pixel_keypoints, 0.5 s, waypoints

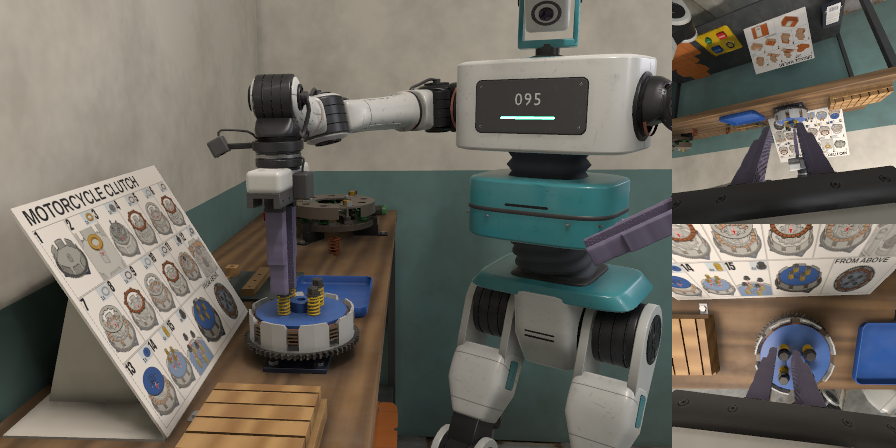R -75 83 899, 2 98 20, 25 -20 95, 24. L 334 32 807, -82 45 36, -30 20 -93, 40. Base. Camera 1196, -2 -98 -20

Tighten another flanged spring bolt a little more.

R450444496450575495456562497 B500500500
